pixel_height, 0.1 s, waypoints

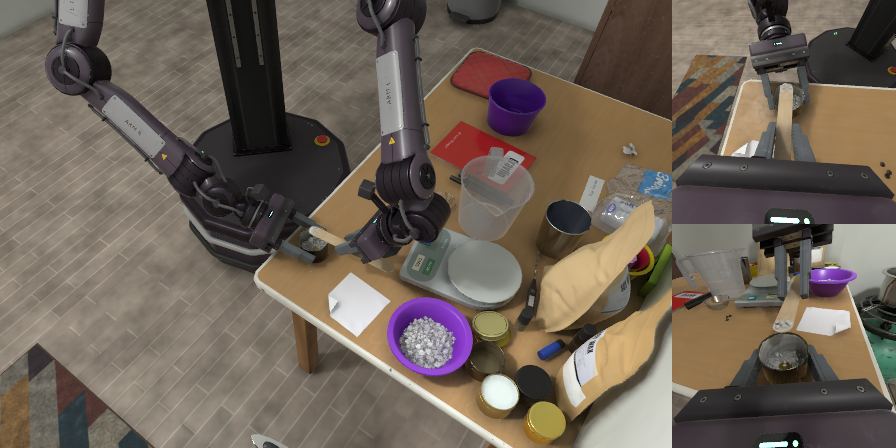R -44 891 643, 88 37 -29, -31 0 -95, 62. L 22 832 600, -59 75 28, 54 12 83, 22. Camera 918, 0 79 62, 100 0 0

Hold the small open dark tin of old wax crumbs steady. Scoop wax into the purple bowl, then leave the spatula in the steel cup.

R313243026500500501494 L355239110498493499478
